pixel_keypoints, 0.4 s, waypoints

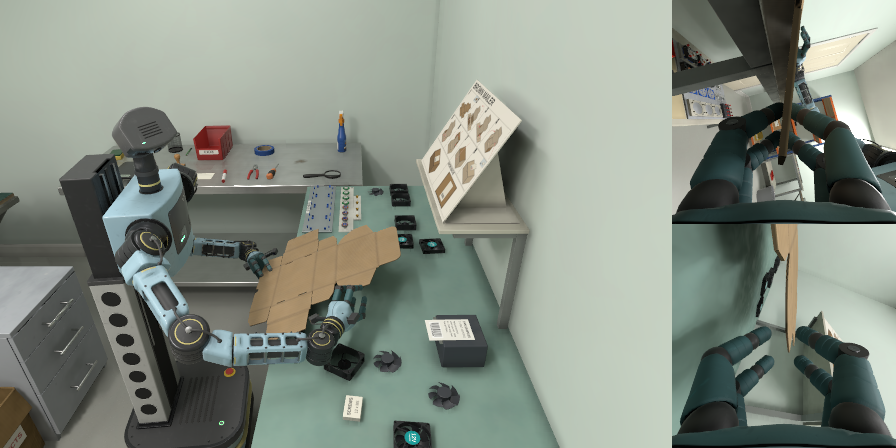R 56 198 1272, 44 -46 77, -33 -88 -34, 24, tips 19 -20 130, 19 20 130, -19 19 130, -19 -19 130. L -248 174 1604, 46 31 -83, -28 -84 -47, 0, tips 18 8 130, 19 -5 130, -19 -8 131, -19 5 130. Base. Camera 1698, -3 -87 -49

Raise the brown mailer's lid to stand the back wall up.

R512612545522589553516568552t500499501i500502501m500503501r500497501 L419553500429568500431575500t500477487i500530478m500533475r500470478 B500500500
